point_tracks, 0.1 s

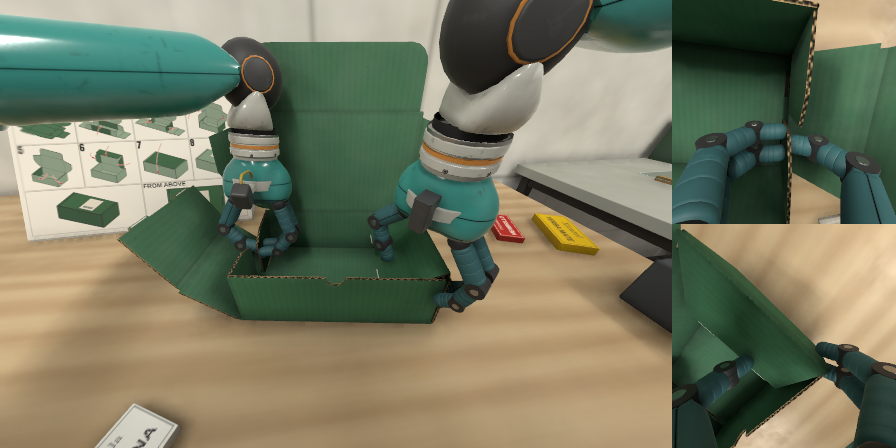R 98 62 282, 0 76 65, 70 47 -54, 64, tips 0 -41 139, 12 40 140, -12 40 140. L -116 45 354, -8 90 42, -100 -6 -6, 0, tips 0 10 128, 12 -5 130, -12 -6 128. Base. Head 0 33. Camera 270, 0 -84 -54
0: (443.5, 191.0, 0.204)
1: (385.6, 253.9, 0.305)
2: (445.3, 293.1, 0.260)
3: (0.000, -0.041, 0.139)
4: (0.012, 0.040, 0.140)
5: (-0.012, 0.040, 0.140)
10: (256.4, 176.2, 0.304)
11: (255.4, 251.1, 0.354)
12: (268.2, 251.8, 0.355)
13: (0.000, 0.010, 0.128)
14: (0.012, -0.005, 0.130)
15: (-0.012, -0.006, 0.128)
base: (0.000, 0.000, 0.000)
head: (0.000, 0.577)

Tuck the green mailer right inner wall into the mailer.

0: (441.9, 191.1, 0.206)
1: (386.9, 254.8, 0.306)
2: (441.4, 290.7, 0.264)
3: (0.000, -0.036, 0.133)
4: (0.012, 0.038, 0.140)
5: (-0.012, 0.038, 0.140)
10: (257.5, 184.0, 0.311)
11: (255.3, 256.9, 0.359)
12: (268.0, 257.6, 0.361)
13: (0.000, -0.009, 0.115)
14: (0.012, 0.011, 0.120)
15: (-0.012, 0.010, 0.121)
